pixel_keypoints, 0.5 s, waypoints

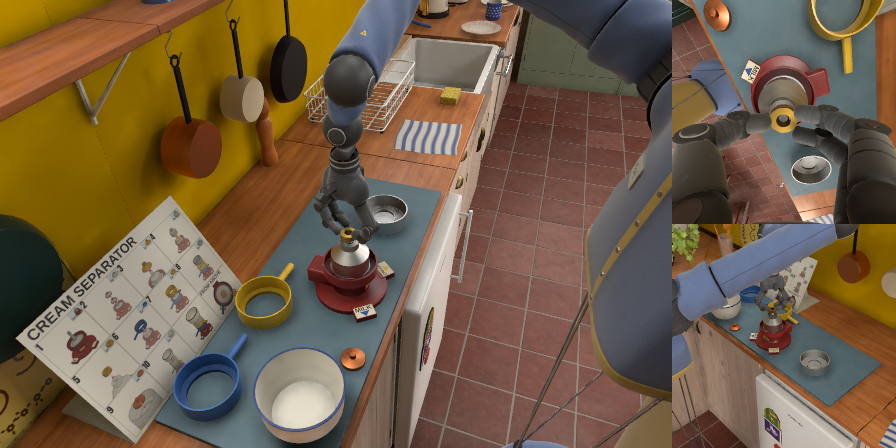R 27 20 1091, 5 76 64, -71 -42 56, 25, tips 0 -26 159, 15 21 160, -15 22 160. Base. Camera 1819, -5 -77 -64

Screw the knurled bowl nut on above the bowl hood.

R510452505516520508507511501t500509496i500493497m500493497 B500500500
